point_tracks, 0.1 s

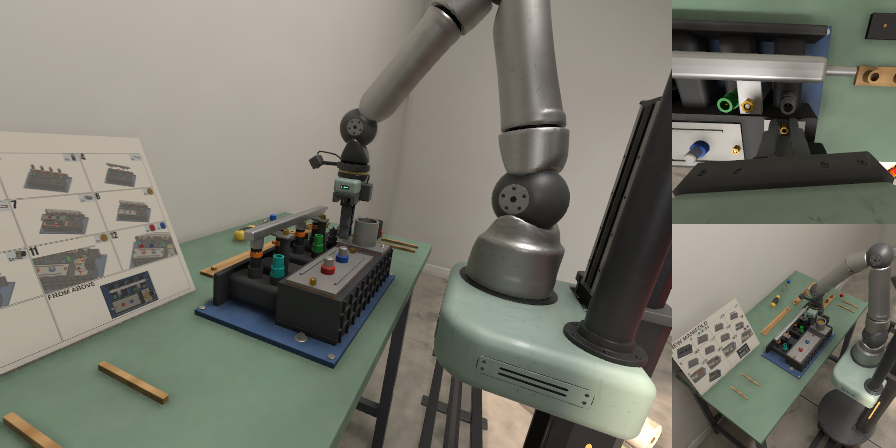R 21 17 734, -11 96 25, 27 -21 94, 15. Base. Camera 311, 12 -96 -26
0: (351.2, 177.1, 0.703)
1: (342.4, 232.7, 0.717)
2: (346.3, 229.0, 0.750)
base: (0.000, 0.000, 0.000)

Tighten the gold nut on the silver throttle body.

0: (351.8, 177.3, 0.702)
1: (345.8, 232.4, 0.722)
2: (344.4, 229.8, 0.742)
